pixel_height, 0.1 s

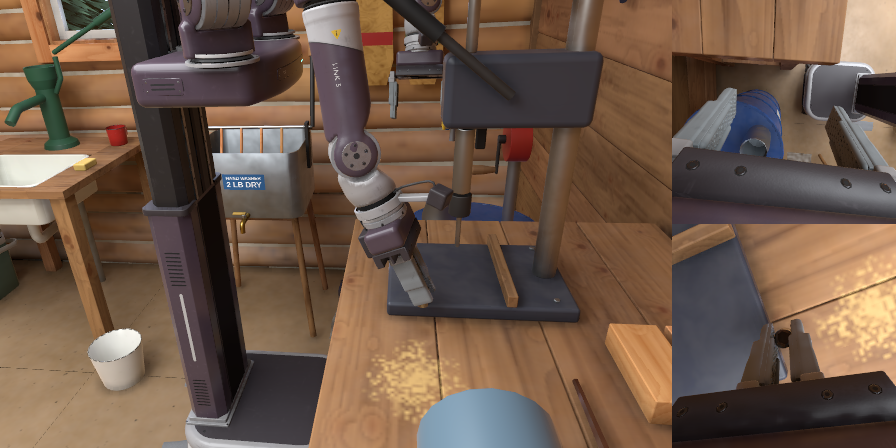R 107 400 596, 41 90 -13, -30 0 -95, 16. L 163 249 1036, -6 94 -33, -97 2 24, 94. Camera 460, -2 44 90, 100 4 0

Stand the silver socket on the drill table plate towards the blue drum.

R409272061501495500495 L418112211500500500500
